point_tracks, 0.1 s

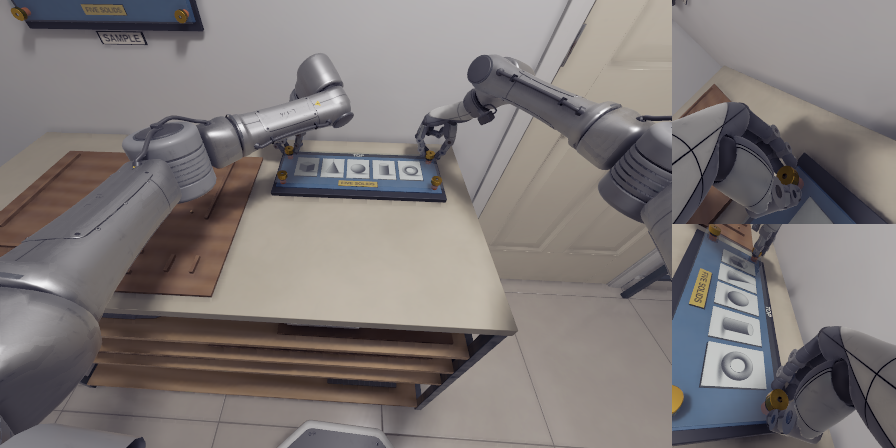R 257 -194 784, 0 66 75, -83 -42 37, 20, tips 15 32 135, 26 68 136, 7 67 135, -11 44 71. L -127 -212 800, 1 66 75, 92 29 -26, 19, tips 16 -33 135, 26 -67 135, 7 -70 136, -11 -44 71. Base. Camera 507, 0 -66 -75
0: (442.7, 108.5, 0.694)
1: (437.2, 153.5, 0.777)
2: (423.2, 148.6, 0.792)
3: (0.015, 0.032, 0.135)
4: (0.026, 0.068, 0.136)
5: (0.007, 0.067, 0.135)
6: (-0.011, 0.044, 0.071)
10: (282.8, 104.0, 0.709)
11: (295.3, 147.7, 0.795)
12: (282.7, 144.6, 0.805)
13: (0.016, -0.033, 0.135)
14: (0.026, -0.067, 0.135)
15: (0.007, -0.070, 0.136)
16: (-0.011, -0.044, 0.071)
base: (0.000, 0.000, 0.000)

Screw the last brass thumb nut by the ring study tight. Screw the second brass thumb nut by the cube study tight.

0: (442.5, 108.6, 0.694)
1: (434.0, 152.8, 0.779)
2: (426.4, 149.5, 0.789)
3: (0.016, 0.044, 0.130)
4: (0.025, 0.061, 0.134)
5: (0.007, 0.063, 0.133)
6: (-0.011, 0.044, 0.068)
10: (283.0, 104.3, 0.709)
11: (292.3, 147.9, 0.795)
12: (285.5, 145.6, 0.802)
13: (0.017, -0.043, 0.131)
14: (0.025, -0.061, 0.134)
15: (0.006, -0.063, 0.133)
16: (-0.011, -0.044, 0.068)
